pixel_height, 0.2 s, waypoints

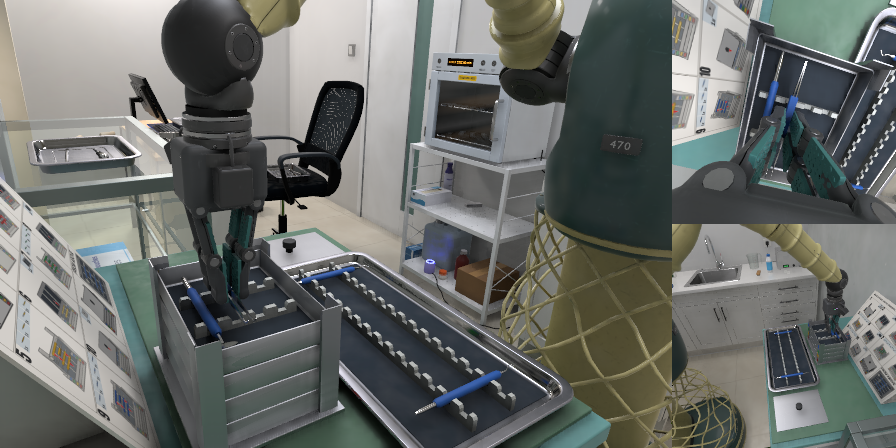R -111 229 438, -1 100 1, 86 1 52, 9. Camera 375, 1 35 94, 100 -3 0

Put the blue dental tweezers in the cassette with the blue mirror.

R225287133499499499497
